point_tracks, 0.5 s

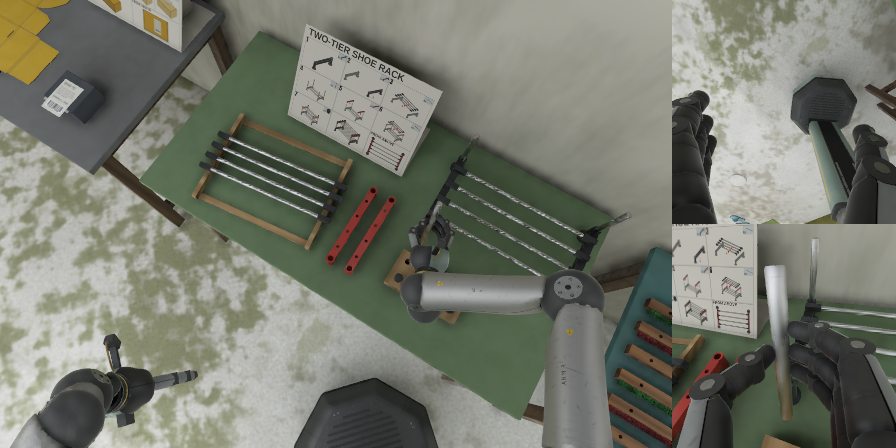R 244 2 1111, 20 -77 60, 98 21 -6, 10, tips 0 -17 144, 23 12 146, 0 11 146, -23 11 146. L -352 311 835, 1 29 96, 96 -26 7, 126, tips 0 76 145, 23 -74 147, 0 -74 147, -23 -74 147. Base. Camera 1260, -1 -29 -96
0: (427.5, 262.8, 1.039)
1: (425.3, 222.4, 1.112)
2: (437.0, 225.0, 1.111)
3: (0.000, -0.017, 0.144)
4: (0.023, 0.012, 0.146)
5: (0.000, 0.011, 0.146)
6: (-0.023, 0.011, 0.146)
10: (120.1, 390.6, 0.720)
11: (188.0, 375.1, 0.840)
12: (111.9, 397.3, 0.829)
13: (0.000, 0.076, 0.145)
14: (0.023, -0.074, 0.147)
15: (0.000, -0.074, 0.147)
16: (-0.023, -0.074, 0.147)
base: (0.000, 0.000, 0.000)

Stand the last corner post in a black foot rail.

0: (426.1, 258.5, 1.075)
1: (428.8, 212.7, 1.113)
2: (436.7, 214.2, 1.111)
3: (0.000, -0.003, 0.138)
4: (0.023, 0.003, 0.142)
5: (0.000, 0.003, 0.143)
6: (-0.023, 0.004, 0.144)
10: (120.5, 390.8, 0.720)
11: (188.4, 375.2, 0.840)
12: (112.2, 397.3, 0.829)
